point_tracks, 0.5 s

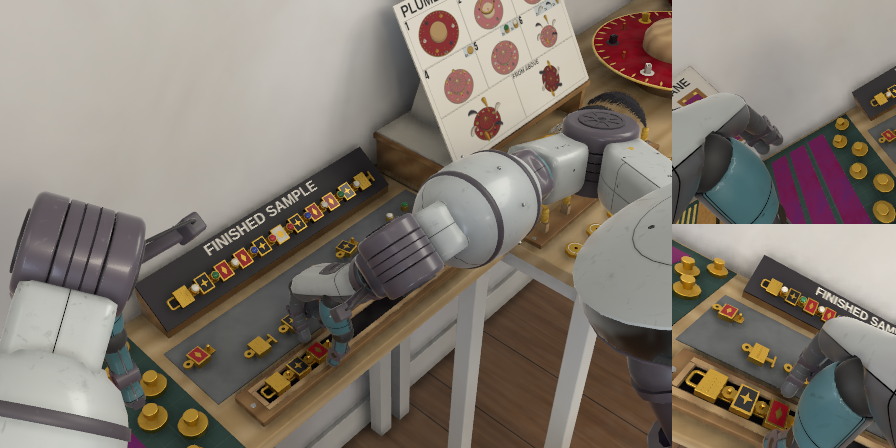R -25 174 1156, -5 81 59, -68 -46 57, 25, tips 21 26 153, 22 89 155, 9 55 86. L -251 134 808, 5 76 64, 73 42 -55, 119, tips 22 14 152, 30 -130 154, 6 -130 154. Base. Camera 1689, -5 -76 -64
0: (320.9, 279.1, 1.086)
1: (328.3, 350.3, 1.143)
2: (307.8, 333.7, 1.169)
3: (0.021, 0.026, 0.153)
4: (0.022, 0.089, 0.155)
5: (0.009, 0.055, 0.086)
10: (57.8, 268.8, 0.730)
11: (129.5, 390.1, 0.770)
12: (54.0, 321.0, 0.846)
13: (0.022, 0.014, 0.152)
14: (0.030, -0.130, 0.154)
15: (0.006, -0.130, 0.154)
base: (0.000, 0.000, 0.000)

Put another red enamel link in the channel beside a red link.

0: (297.7, 263.4, 1.068)
1: (306.3, 335.8, 1.126)
2: (287.2, 320.6, 1.150)
3: (0.021, 0.028, 0.153)
4: (0.022, 0.088, 0.155)
5: (0.009, 0.055, 0.093)
10: (57.8, 268.5, 0.731)
11: (129.4, 389.7, 0.770)
12: (53.9, 320.7, 0.846)
